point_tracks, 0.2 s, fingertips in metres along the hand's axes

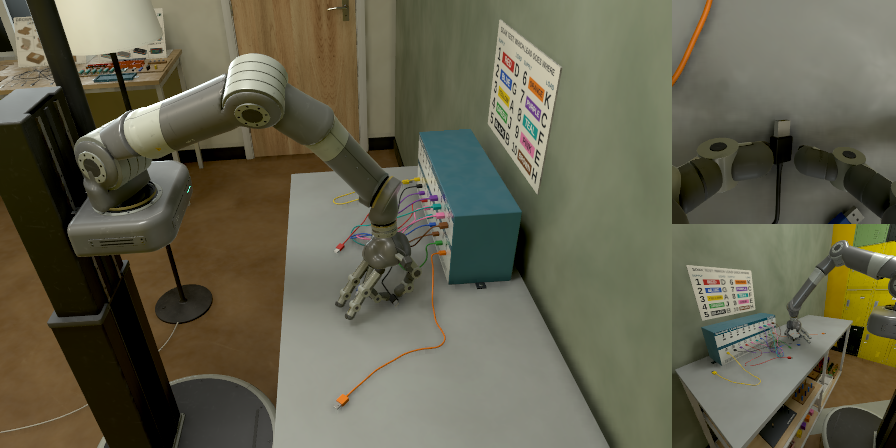R 138 178 1297, 14 90 41, -92 27 -28, 14, tips 0 -20 158, 30 124 157, 0 17 160, -30 124 157. Base. Camera 893, -5 -83 -55
0: (386.3, 252.5, 1.248)
1: (397.4, 293.4, 1.302)
2: (385.0, 297.7, 1.292)
3 thumb: (0.000, -0.020, 0.158)
4 index: (0.030, 0.124, 0.157)
5 middle: (0.000, 0.017, 0.160)
6 ring: (-0.030, 0.124, 0.157)
base: (0.000, 0.000, 0.000)

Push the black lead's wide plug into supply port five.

0: (386.3, 253.6, 1.250)
1: (397.4, 294.3, 1.304)
2: (385.0, 298.7, 1.294)
5 middle: (0.000, 0.018, 0.160)
